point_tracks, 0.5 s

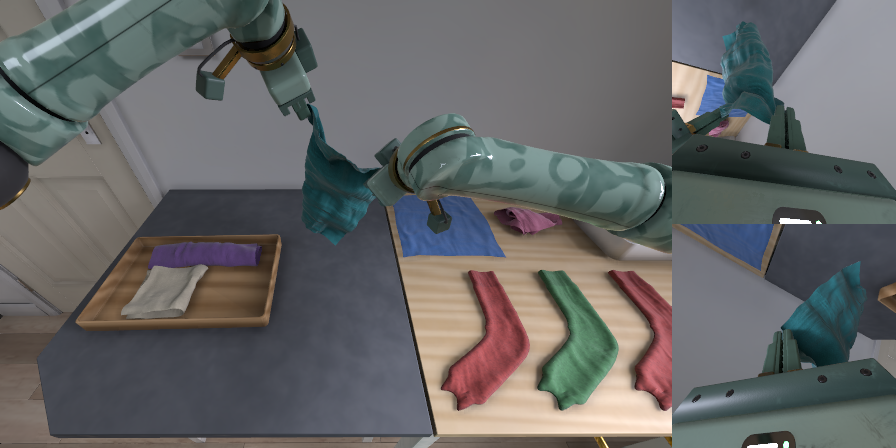R 89 -89 495, -11 -10 99, -74 67 -2, 2. L -56 -185 435, 17 18 97, -40 -89 24, 2. Base. Head 0 42. Camera 501, 0 -74 -67
0: (408.9, 167.7, 0.376)
1: (388.4, 170.5, 0.495)
2: (379.6, 178.4, 0.494)
10: (270.1, 47.5, 0.319)
11: (297.9, 102.7, 0.438)
12: (302.9, 113.4, 0.433)
base: (0.000, 0.000, 0.000)
head: (-0.002, 0.733)

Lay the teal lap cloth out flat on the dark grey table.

0: (414.2, 140.9, 0.368)
1: (391.4, 157.8, 0.488)
2: (385.5, 166.9, 0.487)
10: (265.6, 56.7, 0.328)
11: (290.9, 110.3, 0.447)
12: (294.5, 122.9, 0.441)
